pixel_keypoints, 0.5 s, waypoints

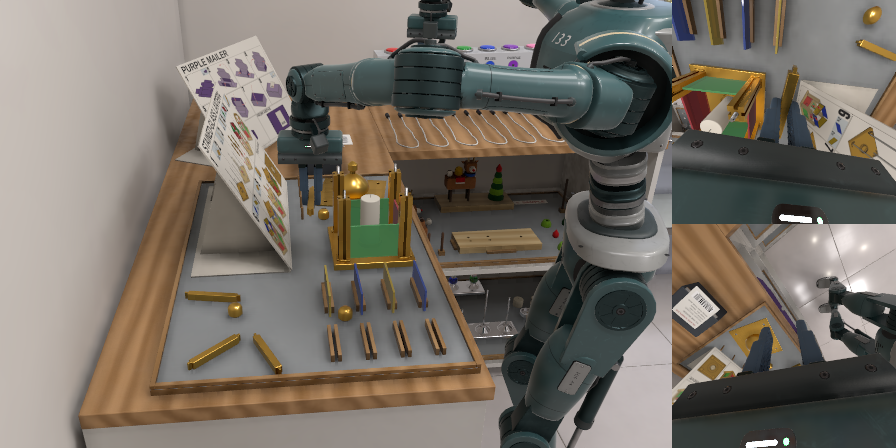R 224 -373 1536, 1 89 46, 97 11 -23, 32. L -44 -48 1161, 0 89 46, -100 0 1, 11. Base. Camera 665, -1 -89 -46

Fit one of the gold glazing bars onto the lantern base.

R595189500581266500603267500 L501313545497406543507405544 B500500500
